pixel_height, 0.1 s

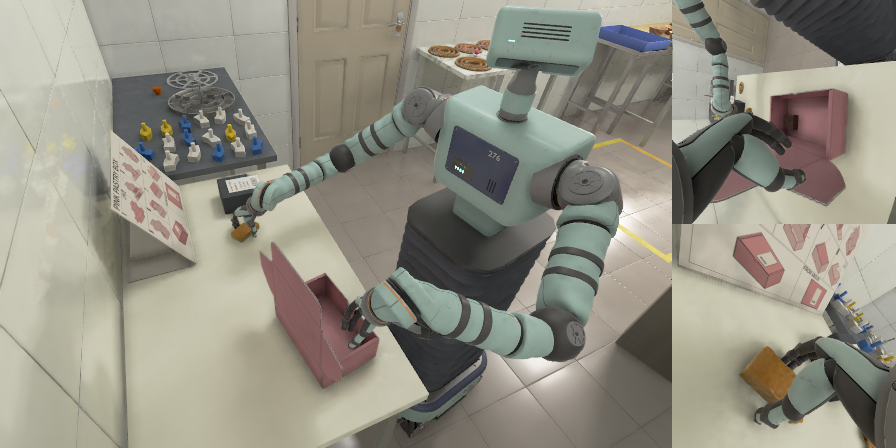R -261 855 910, 0 100 0, -85 0 53, 64, tips 13 1 104, 18 78 105, 4 78 105. L 58 647 401, -39 88 -26, 10 -24 -97, 32, tips 13 -17 104, 18 -62 105, 4 -62 105. Base. Camera 871, 3 67 74, 100 -5 0

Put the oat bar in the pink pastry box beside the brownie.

R244229015500500500500t500500500i500501500m500500500 L350334224500500500501t500500500i500500500m500499499 B500500500
